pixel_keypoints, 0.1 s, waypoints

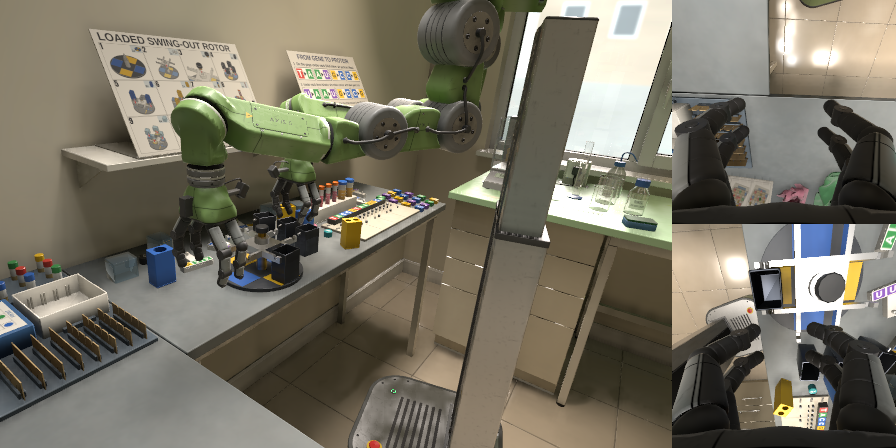R -105 -24 1065, -8 93 35, -79 -27 55, 51, tips 18 -33 146, 18 33 146, -18 34 146, -18 -33 146. L -220 73 729, -7 93 35, 82 25 -51, 87, tips 18 52 147, 18 -51 146, -18 -51 147, -18 51 147. Base. Camera 527, 7 -93 -35

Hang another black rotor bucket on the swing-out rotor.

R464418547472488549454479542t500500500i500501500m500500500r500500500 L371463500396576498353546502t500500500i500499500m500499500r500500500 B500500500
